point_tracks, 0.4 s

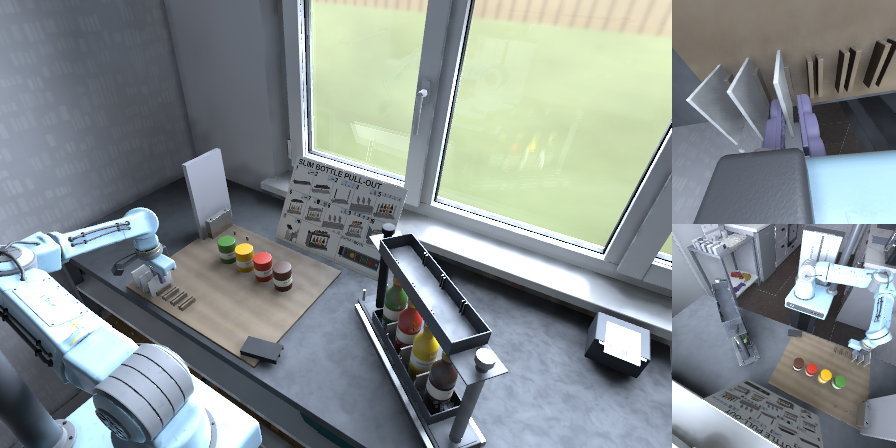R -525 155 1174, -1 81 58, 84 32 -43, 14. Base. Camera 886, 1 -81 -58
0: (146.4, 243.9, 1.104)
1: (153.3, 273.5, 1.181)
2: (160.8, 277.8, 1.166)
base: (0.000, 0.000, 0.000)

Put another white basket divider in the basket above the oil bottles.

0: (146.3, 243.8, 1.103)
1: (154.8, 274.3, 1.178)
2: (159.2, 276.9, 1.169)
